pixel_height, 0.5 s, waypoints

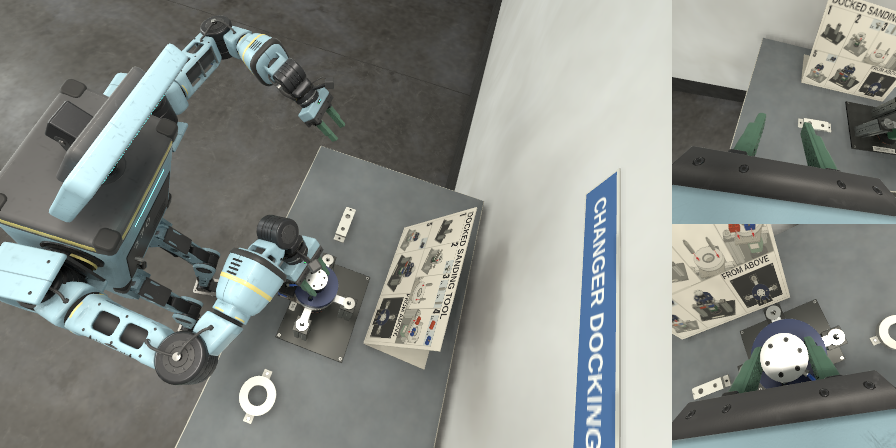R 26 933 300, 47 84 -27, -50 0 -87, 55. L 71 886 761, 68 68 -28, -38 0 -92, 50. Base. Camera 1154, 7 89 45, 100 -8 0

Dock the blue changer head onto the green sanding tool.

R316279227500500500522 L336129268 B500500500
